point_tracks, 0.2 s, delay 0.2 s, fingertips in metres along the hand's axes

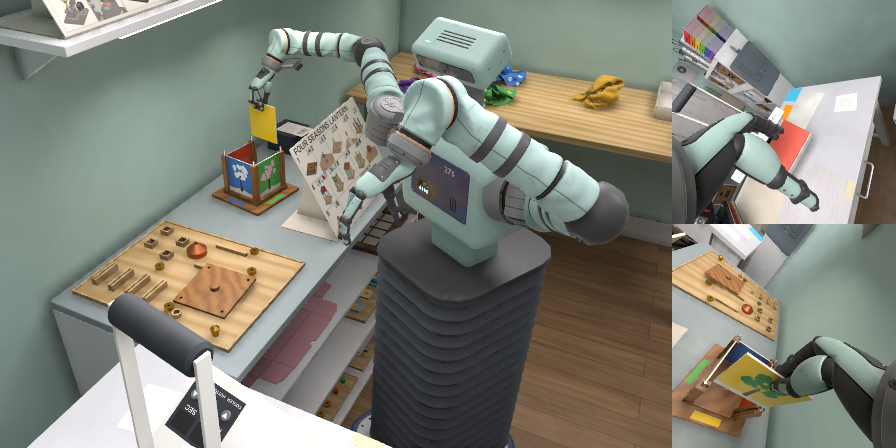R -226 -358 1906, 0 83 55, -77 35 -53, 0, tips 12 34 105, 20 42 106, 5 46 105. L 53 2 947, 0 83 55, 83 -30 46, 81, tips 13 10 103, 18 -89 104, 3 -90 105. Base. Camera 1036, 0 -83 -55
0: (258.2, 67.4, 1.840)
1: (263.5, 104.8, 1.912)
2: (258.0, 106.5, 1.901)
3 thumb: (0.012, 0.034, 0.105)
4 index: (0.020, 0.042, 0.106)
5 middle: (0.005, 0.046, 0.105)
10: (373.0, 153.1, 0.881)
11: (396.3, 214.3, 0.970)
12: (342.7, 234.5, 0.924)
13 thumb: (0.013, 0.010, 0.103)
14 index: (0.018, -0.089, 0.104)
15 middle: (0.003, -0.090, 0.105)
base: (0.000, 0.000, 0.000)

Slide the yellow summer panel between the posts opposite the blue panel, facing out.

0: (259.4, 68.5, 1.841)
1: (264.6, 105.8, 1.913)
2: (259.2, 107.5, 1.902)
3 thumb: (0.017, 0.052, 0.098)
4 index: (0.019, 0.038, 0.103)
5 middle: (0.005, 0.040, 0.103)
10: (373.1, 153.3, 0.881)
11: (396.2, 214.5, 0.970)
12: (342.6, 234.6, 0.923)
